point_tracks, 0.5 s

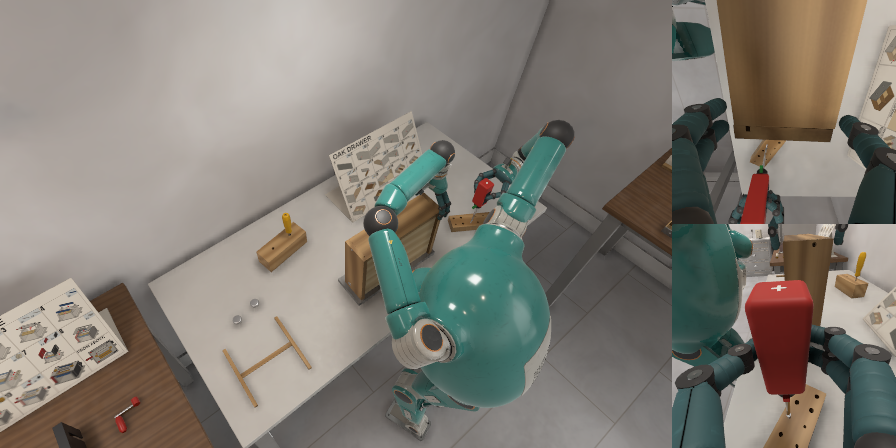R 535 -114 1563, -76 63 -16, -61 -63 48, 35, tips 0 -27 145, 12 25 146, -12 25 146. L 315 -70 1449, 2 59 80, -59 -64 49, 108, tips 0 63 145, 12 -62 147, -12 -62 147. Base. Camera 1403, -2 -60 -80
0: (505.4, 171.6, 1.582)
1: (488.1, 196.1, 1.550)
2: (476.4, 187.2, 1.577)
3: (0.000, -0.027, 0.145)
4: (0.012, 0.025, 0.146)
5: (-0.012, 0.025, 0.146)
10: (434.6, 178.1, 1.352)
11: (415.7, 190.7, 1.480)
12: (442.1, 214.3, 1.418)
13: (0.000, 0.063, 0.145)
14: (0.012, -0.062, 0.147)
15: (-0.012, -0.062, 0.147)
base: (0.000, 0.000, 0.000)

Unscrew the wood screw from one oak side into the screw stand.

0: (511.8, 163.1, 1.549)
1: (492.6, 186.9, 1.521)
2: (483.8, 180.4, 1.541)
3: (0.000, 0.015, 0.122)
4: (0.012, -0.010, 0.130)
5: (-0.012, -0.012, 0.127)
10: (434.7, 178.1, 1.352)
11: (415.7, 190.7, 1.480)
12: (442.1, 214.4, 1.417)
13: (0.000, 0.064, 0.145)
15: (-0.012, -0.063, 0.147)
